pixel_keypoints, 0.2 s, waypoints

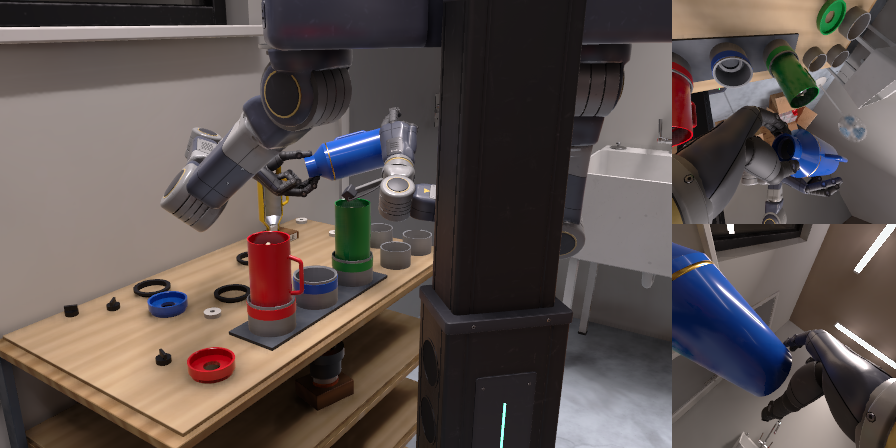R 141 -183 1337, 31 -13 94, -22 -97 -6, 96, tips 15 -12 123, 24 106 124, 7 107 125, -10 40 66, -21 39 59. L -57 -126 1345, 96 -29 -1, -28 -92 -28, 38, tips 17 -19 124, 25 -72 125, 8 -73 125, -10 -43 56, -22 -42 51. Base. Camera 615, -1 -95 -31

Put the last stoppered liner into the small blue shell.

R554375500568415502555338503t500500500i500499500m500500500r500500500l500500499 L422438500471400501476427498t505452478i496526491m497526490r500500500l500500500
